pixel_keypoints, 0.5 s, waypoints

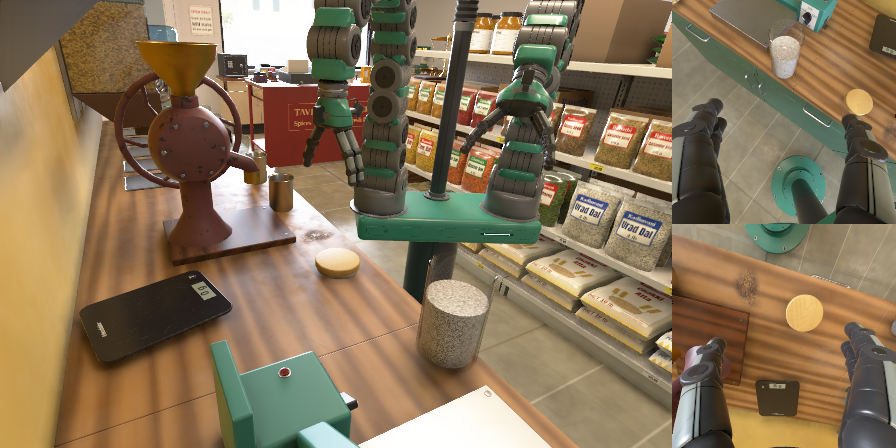R -12 -118 825, -4 90 44, 71 33 -63, 126, tips 0 -75 146, 12 74 147, -12 74 147. L 321 -133 729, -35 92 -17, -87 -25 43, 126, tips 0 75 145, 12 -74 147, -12 -74 147. Camera 465, 4 -90 -43

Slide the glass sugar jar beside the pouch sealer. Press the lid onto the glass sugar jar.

R503432516485492525519533501t500500500 L718449464646479444729527390
